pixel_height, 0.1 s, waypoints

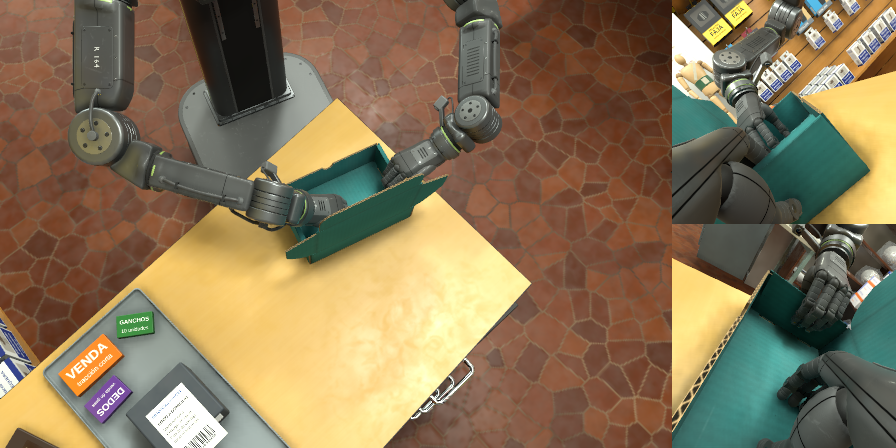R -7 1169 454, -1 100 6, 98 -1 19, 39, tips 13 17 104, 17 68 105, 3 69 104, -11 70 102, -23 72 91. L 122 1152 524, -33 93 -17, 82 37 43, 5, tips 12 -31 103, 14 -48 103, 3 -49 103, -10 -54 101, -23 -55 91. Base. Camera 1184, 1 94 35, 100 -1 0

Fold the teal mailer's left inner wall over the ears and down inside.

R323217004501500502508t500493501i500501500m500500501r500500500l500499500 L392179034501499499495t506468483i503516494m500507497r500502500l501502500 B500500499
